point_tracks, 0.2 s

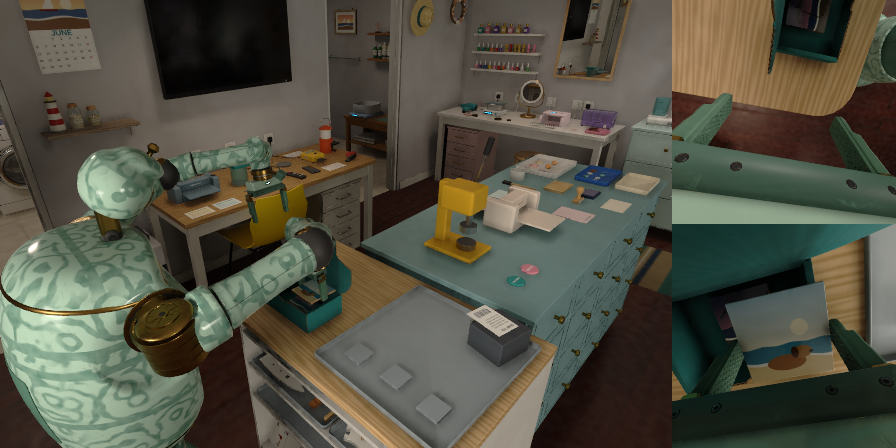R -70 197 1277, 13 85 52, 67 31 -67, 94. L -216 -35 1402, 15 93 32, -75 32 -58, 110. Base. Camera 844, -3 -90 -44
0: (305.2, 256.2, 1.215)
1: (300.1, 280.6, 1.315)
2: (324.1, 296.2, 1.238)
10: (262.2, 177.4, 1.364)
11: (252.9, 218.7, 1.365)
12: (285.8, 206.6, 1.440)
base: (0.000, 0.000, 0.000)

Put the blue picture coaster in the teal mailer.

0: (296.0, 250.8, 1.245)
1: (292.2, 275.3, 1.344)
2: (314.3, 289.3, 1.272)
10: (262.2, 177.5, 1.364)
11: (253.0, 218.8, 1.365)
12: (285.9, 206.6, 1.440)
